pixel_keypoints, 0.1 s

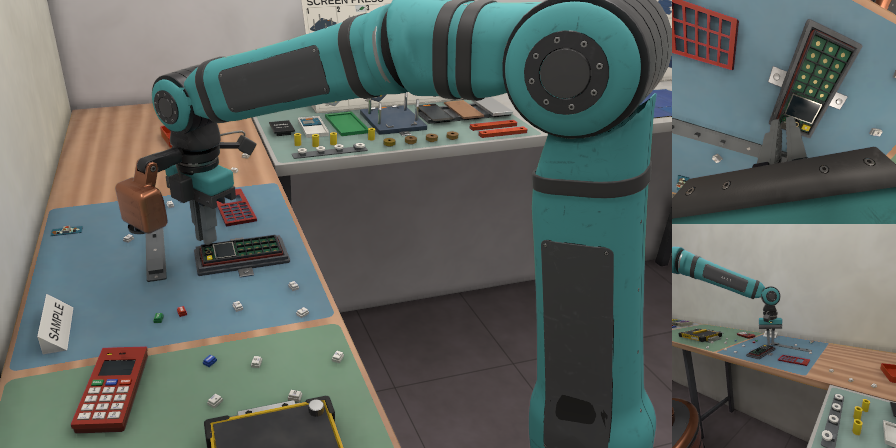R -207 17 1005, 0 87 50, 76 32 -56, 8. Camera 1372, 0 -87 -49

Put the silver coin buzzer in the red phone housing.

R363417501366514500375522503
